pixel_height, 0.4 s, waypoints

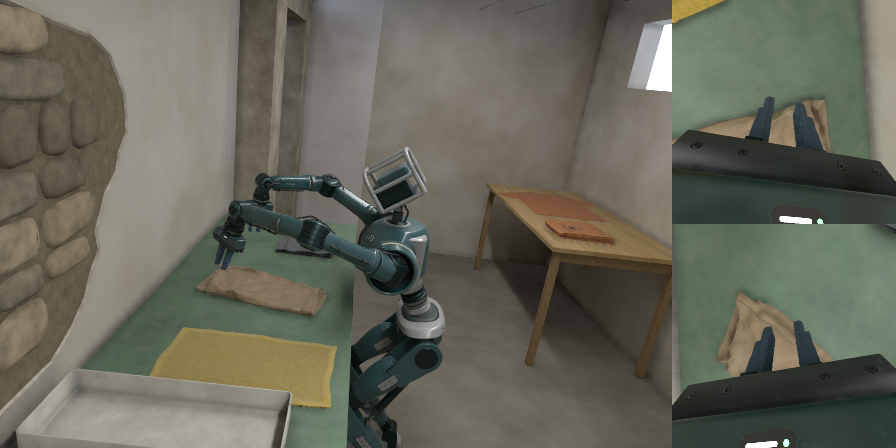R -275 693 1949, -15 99 1, 83 12 54, 26. L -329 695 1566, -28 96 0, -75 -22 63, 26. Base. Camera 866, 3 31 95, 100 -10 0

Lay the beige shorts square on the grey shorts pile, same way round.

R255227175499502499500 L222263173501499498500 B500500500
